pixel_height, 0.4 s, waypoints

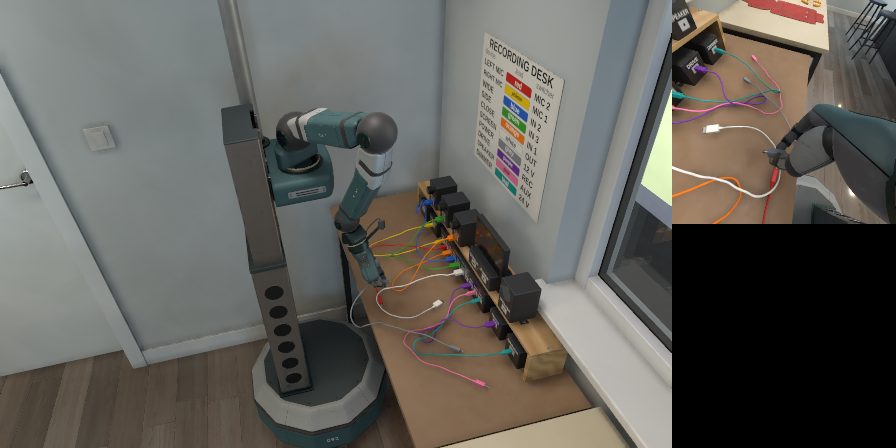R 48 1101 1146, 40 87 30, -1 33 -94, 0, tips 17 37 124, 16 59 125, 7 45 63. Base. Camera 1219, -5 60 80, 100 9 0

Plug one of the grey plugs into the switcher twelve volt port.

R382280114499500499500t500507498i501493498m500500501 B500500500
